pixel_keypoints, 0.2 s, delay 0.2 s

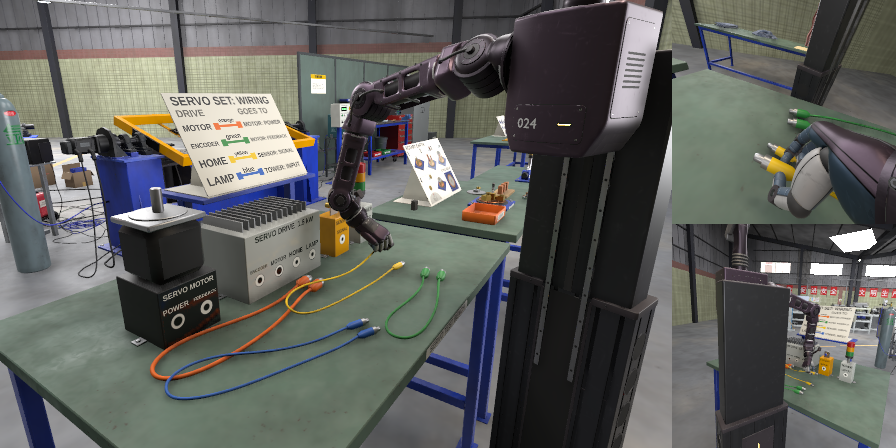R 132 72 1198, 21 72 66, 81 25 -53, 5, tips 14 25 91, 16 48 92, 5 38 53, -8 34 48, -18 34 44. Base. Camera 471, -1 -96 -29

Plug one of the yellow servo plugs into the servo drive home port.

R534493459527537463533538471t502515492i504484489m500500500r499501499l500500500 B500500500
